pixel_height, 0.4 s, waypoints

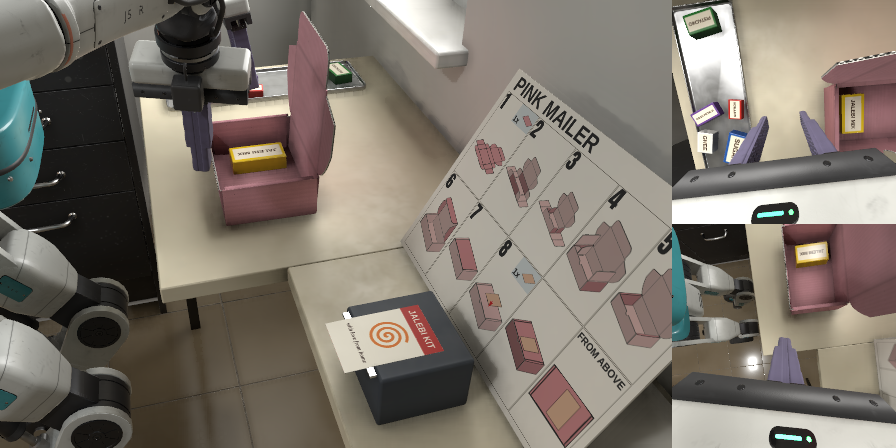R -170 436 740, -7 96 27, 100 7 1, 0. L -162 503 1168, 15 99 6, 31 1 -95, 58. Base. Camera 607, 1 59 81, 100 -1 0

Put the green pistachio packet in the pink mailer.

R201158172500500500500 L299054094507492483528 B500500500
